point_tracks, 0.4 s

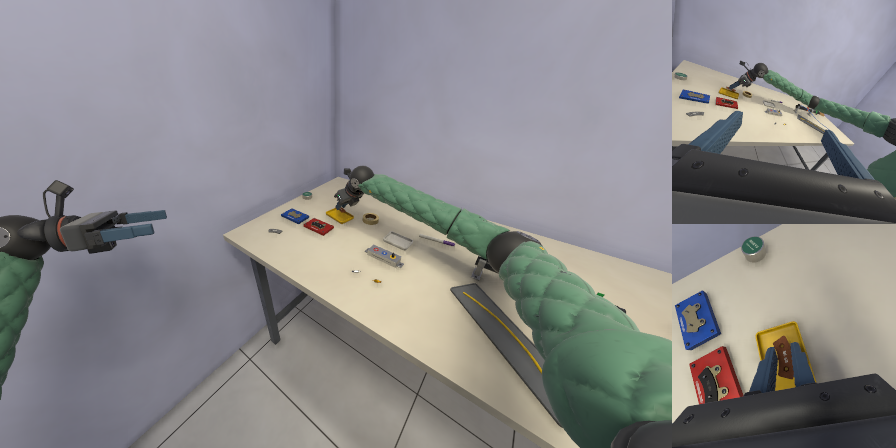R 20 -78 1035, -35 41 84, 81 -32 49, 20. L -391 -5 512, 91 -16 38, 41 27 -87, 110. Camera 1353, 0 -84 -55
0: (350.8, 190.4, 0.934)
1: (335.8, 206.3, 1.025)
2: (343.2, 203.7, 1.045)
10: (78.2, 230.3, 0.467)
11: (143.3, 229.7, 0.456)
12: (159.2, 213.6, 0.569)

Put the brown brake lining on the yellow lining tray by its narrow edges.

0: (349.9, 196.5, 0.948)
1: (336.2, 211.3, 1.042)
2: (341.8, 209.3, 1.057)
10: (78.3, 230.2, 0.467)
11: (143.4, 229.6, 0.456)
12: (159.3, 213.6, 0.569)
